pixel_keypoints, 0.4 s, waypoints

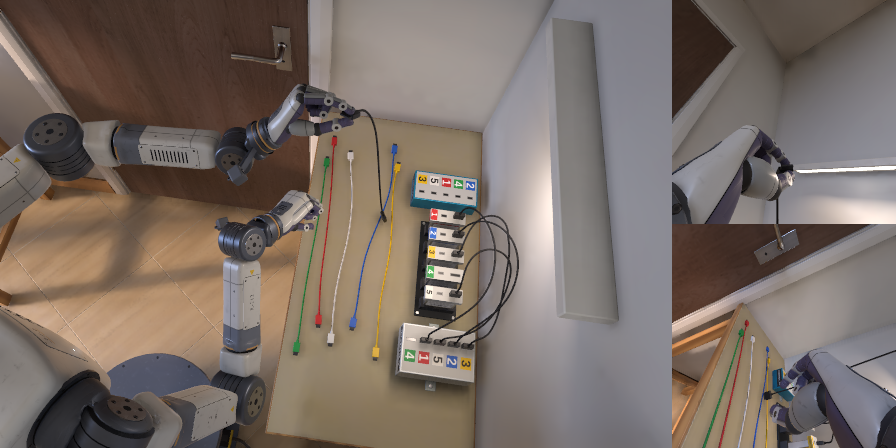R -55 -16 1170, 53 26 80, 34 -94 8, 14, tips 15 26 125, 15 67 125, 7 44 74, -10 40 66, -22 39 59. L 17 -181 860, 99 12 -2, -8 77 64, 0, tips 15 -40 124, 16 -60 125, 7 -45 63, -10 -43 56, -22 -42 51. Base. Camera 2000, 4 -40 -91

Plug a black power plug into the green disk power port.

R443465500472501500478476500t500500500i500500500m500500500r500500500l500500500 L439343483511351491511335491t501493498i501509497m500500500r500501500l501501501 B500500500
